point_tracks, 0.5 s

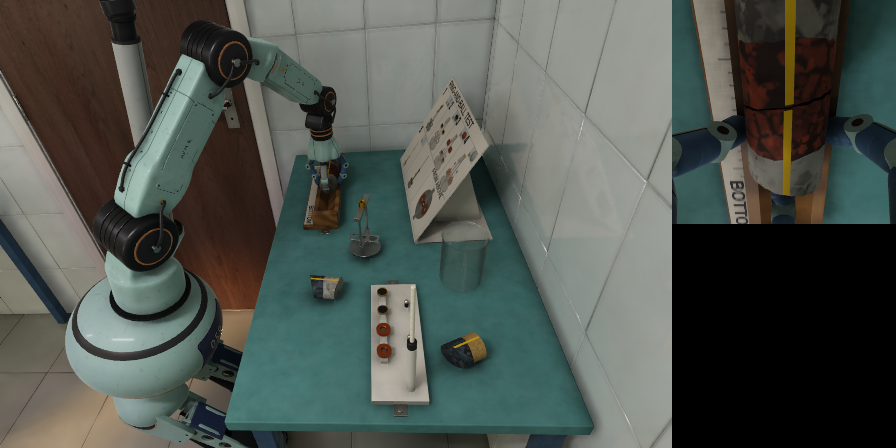R -24 -118 1264, 9 79 61, 83 28 -48, 43, tips 0 -33 146, 29 20 146, -17 9 143. Base. Camera 1545, -9 -79 -61
0: (322.4, 145.0, 1.191)
1: (318.1, 179.7, 1.279)
2: (335.9, 184.7, 1.248)
3: (0.000, -0.033, 0.146)
4: (0.029, 0.020, 0.146)
5: (-0.017, 0.009, 0.143)
base: (0.000, 0.000, 0.000)

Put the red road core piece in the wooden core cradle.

0: (322.6, 145.4, 1.192)
1: (312.3, 178.3, 1.291)
2: (342.1, 186.8, 1.240)
3: (0.000, -0.049, 0.146)
4: (0.049, 0.027, 0.146)
5: (-0.041, 0.024, 0.146)
